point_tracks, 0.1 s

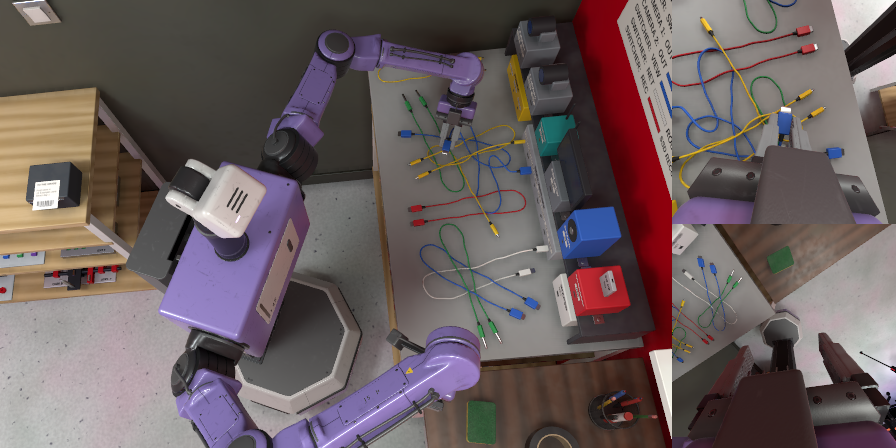R 182 268 1055, 7 35 93, -31 90 -32, 94. L 301 -220 1601, -10 76 64, -95 -27 17, 19. Base. Camera 1528, -7 -35 -93
0: (444.8, 365.4, 0.943)
1: (445.8, 343.4, 1.073)
2: (429.2, 406.1, 1.037)
10: (457.3, 101.4, 1.524)
11: (439.8, 139.4, 1.604)
12: (453.9, 142.9, 1.597)
base: (0.000, 0.000, 0.000)

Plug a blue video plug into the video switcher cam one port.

0: (444.8, 365.4, 0.943)
1: (445.8, 343.4, 1.073)
2: (429.3, 406.2, 1.037)
10: (460.8, 101.9, 1.523)
11: (454.4, 142.5, 1.598)
12: (462.0, 142.1, 1.597)
